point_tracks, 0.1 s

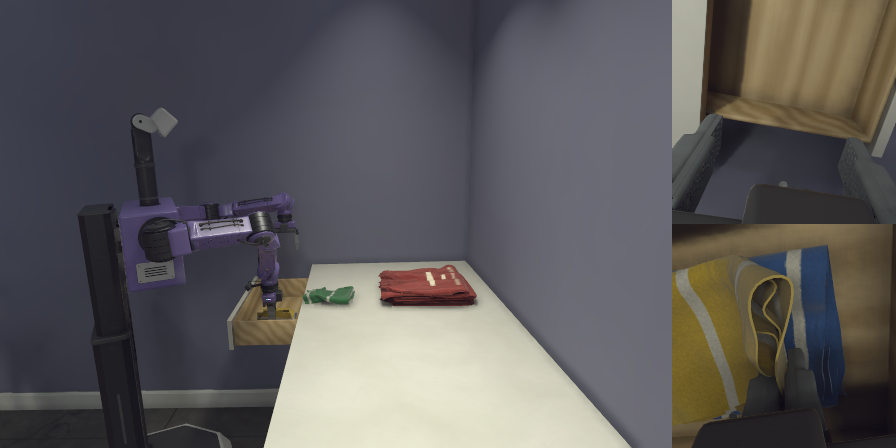R -253 374 1762, 4 95 32, -2 32 -95, 8. L -229 109 2033, 3 99 12, -100 3 3, 89. Base. Camera 1456, -3 -98 -21
0: (269.0, 289.6, 1.723)
1: (272.2, 314.8, 1.775)
2: (271.1, 318.4, 1.748)
10: (284.0, 220.8, 2.018)
11: (273.4, 247.0, 2.034)
12: (297.0, 246.4, 2.031)
base: (0.000, 0.000, 0.000)

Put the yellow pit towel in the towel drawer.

0: (268.6, 292.9, 1.711)
1: (271.9, 317.2, 1.768)
2: (271.0, 320.9, 1.745)
10: (284.0, 220.8, 2.017)
11: (273.5, 247.0, 2.034)
12: (297.0, 246.3, 2.031)
